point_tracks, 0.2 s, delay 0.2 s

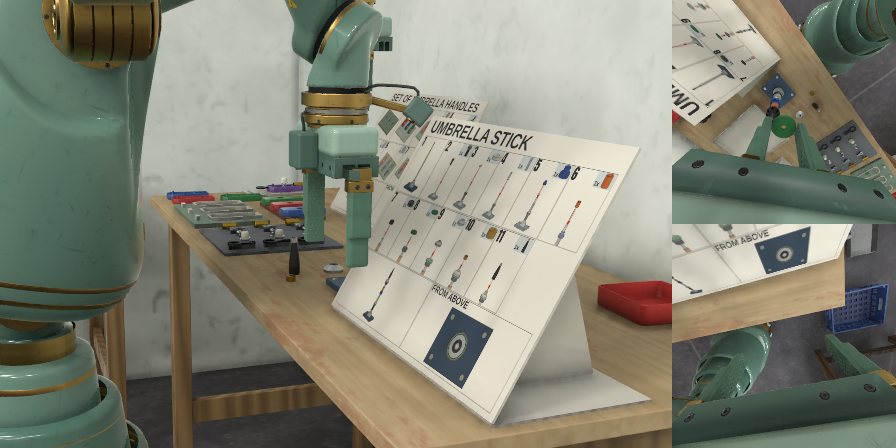R -2 18 893, -2 98 20, 36 19 -91, 110. L 21 -175 1260, -1 98 19, -83 -11 55, 32. Base. Camera 353, 1 -98 -19
0: (335.1, 122.7, 0.870)
1: (311.9, 228.2, 0.953)
2: (357.8, 254.5, 0.834)
10: (350.1, 16.2, 1.237)
11: (334.3, 101.1, 1.274)
12: (364.8, 102.3, 1.245)
base: (0.000, 0.000, 0.000)

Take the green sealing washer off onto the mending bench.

0: (334.9, 122.4, 0.870)
1: (311.8, 227.9, 0.953)
2: (357.6, 254.0, 0.834)
10: (304.0, 58.6, 1.260)
11: (291.9, 140.8, 1.294)
12: (315.4, 142.7, 1.271)
